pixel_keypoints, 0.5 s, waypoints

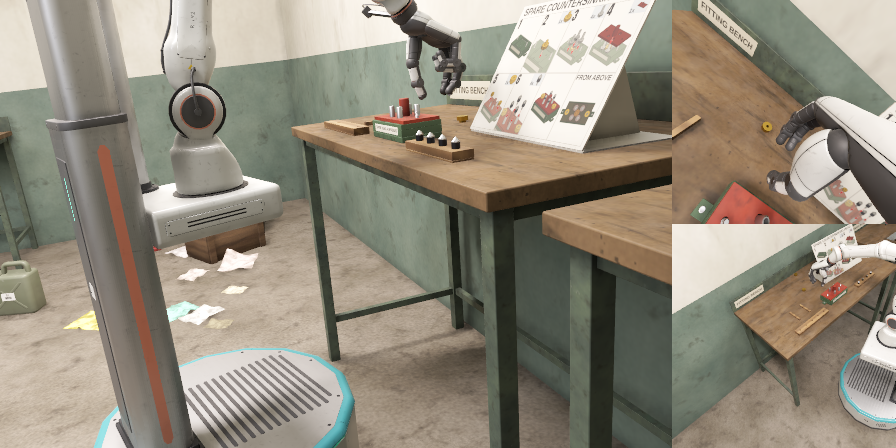R 247 -337 1420, 12 95 29, 91 -23 36, 49, tips 22 31 176, 33 101 177, 9 102 178, -14 57 94, -30 56 85. Base. Camera 1058, -11 -95 -28

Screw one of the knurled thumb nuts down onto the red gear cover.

R619244553613317551631312552t500500500i500500500m500500500r500500500l500500500 B500500500
